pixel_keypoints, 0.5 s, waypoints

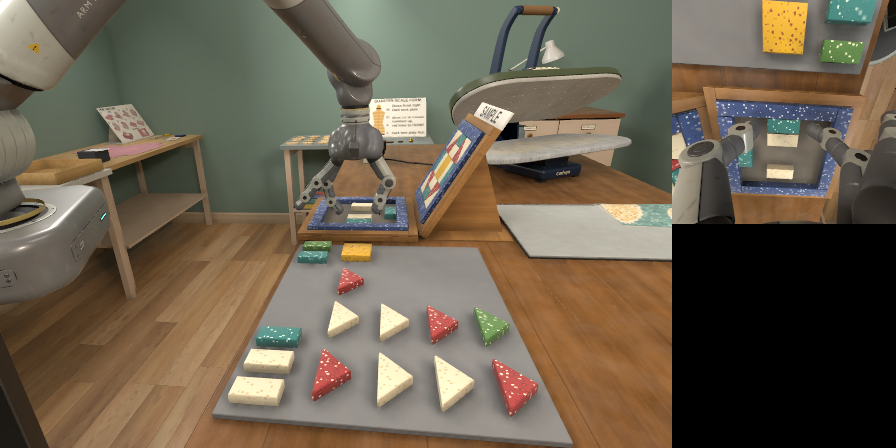R 47 -42 850, 5 93 36, -99 0 13, 60, tips 0 -42 176, 30 123 159, 0 41 178, -30 119 162. Base. Camera 340, -4 -93 -36

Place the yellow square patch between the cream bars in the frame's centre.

R517411375541501380496502383t500500500i500501499m500500500r500504496 B500500500
